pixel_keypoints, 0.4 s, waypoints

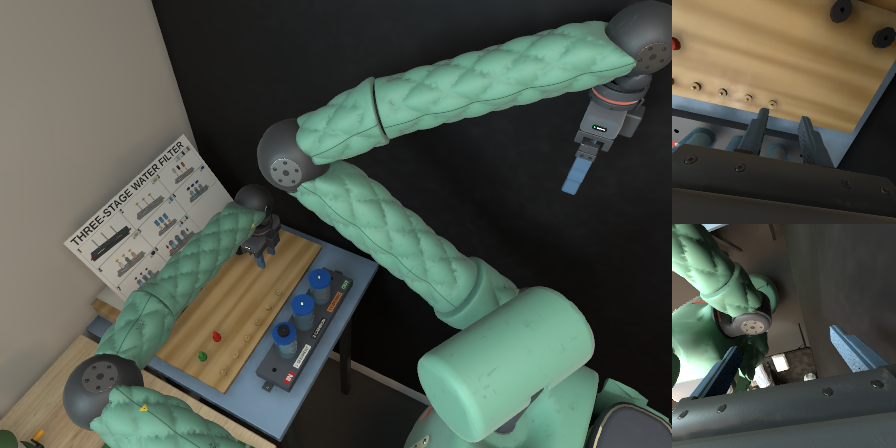R 387 -98 771, 2 64 77, 51 -66 54, 110. L -184 87 1282, 2 65 76, 45 -69 57, 38. Base. Camera 2059, -2 -64 -77

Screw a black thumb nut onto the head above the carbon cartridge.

R773311501 L417468608425498601421521601 B500500500
